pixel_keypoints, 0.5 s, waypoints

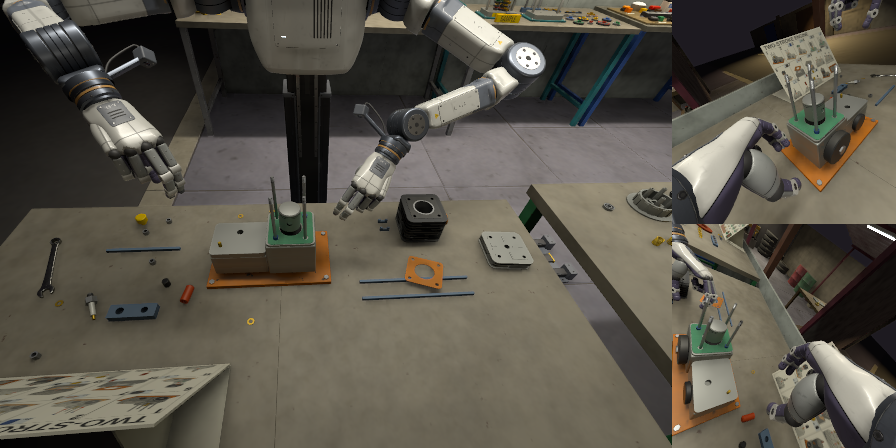R -293 -71 540, 8 77 64, 76 37 -54, 51, tips 15 13 125, 24 80 126, 6 80 126, -10 40 66, -21 40 60. L 20 -44 727, -48 62 62, 28 -56 78, 49, tips 15 -14 125, 23 -78 126, 6 -79 125, -10 -40 66, -21 -39 59. Base. Camera 626, 5 -69 -72

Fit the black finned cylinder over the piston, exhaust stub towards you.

R294332500318426502340447497t500500500i500500500m500501500r500500500l499500499 L555406503546455513528470544t500497499i500501500m500502500r500500500l500500500 B500500500
